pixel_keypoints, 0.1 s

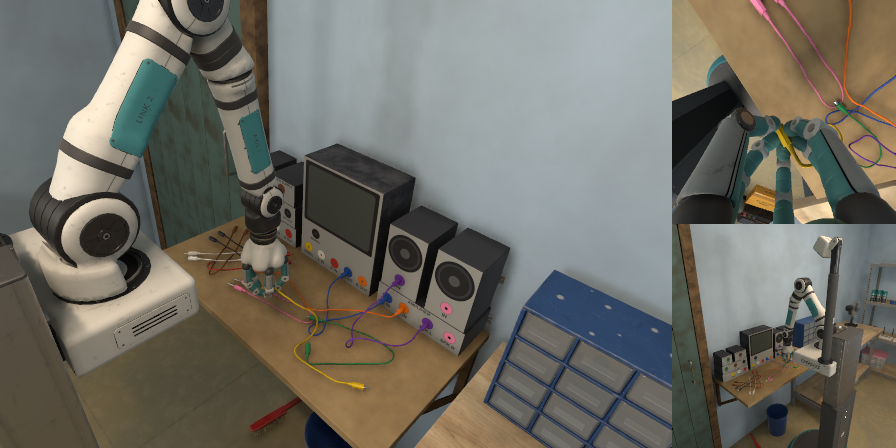R -172 156 1051, -7 84 54, 83 35 -43, 17, tips 0 -21 146, 11 -3 146, 9 11 145, -9 11 145, -11 -3 145. Base. Camera 853, 7 -83 -55

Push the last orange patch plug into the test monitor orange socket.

R418545539417598534423604541t501521487i467498476m481486485r518492490l531498476 B500500500
